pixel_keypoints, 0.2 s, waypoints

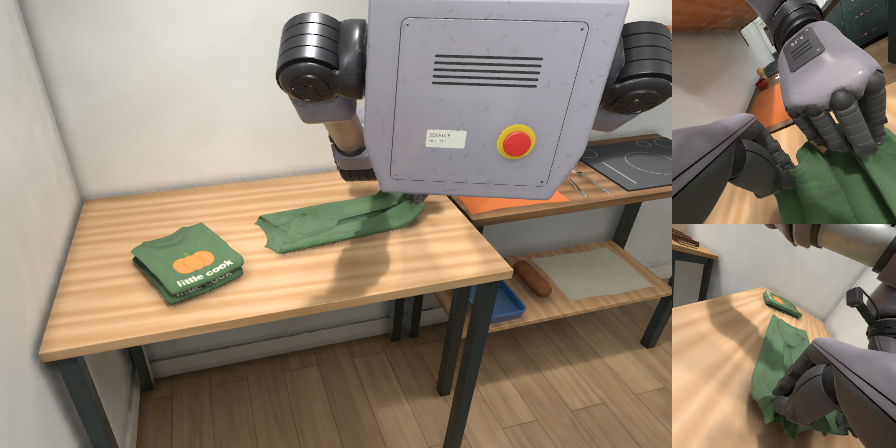R 225 -70 1376, -14 90 42, -98 -6 -20, 0, tips 13 37 124, 21 50 125, 5 52 126, -11 47 121, -28 48 109. L 184 -126 1462, 9 86 49, -87 31 -39, 0, tips 14 -37 126, 21 -52 126, 5 -52 126, -11 -48 122, -28 -49 109. Base. Camera 756, 1 -84 -55

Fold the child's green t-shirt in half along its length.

R590391494582454492575453492t507531485i498481491m500489494r501500500l500500500 L558369493559428494561426492t506463482i498520491m500509496r500500500l500500500 B500500500
